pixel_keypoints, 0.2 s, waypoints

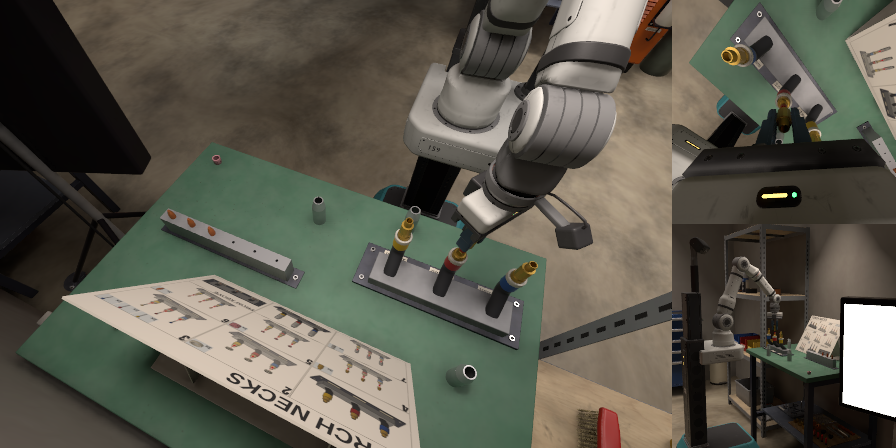R 216 24 495, -1 53 85, -86 43 -28, 20. Base. Camera 609, 1 -54 -84

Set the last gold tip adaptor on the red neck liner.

R667456513636520505627528516
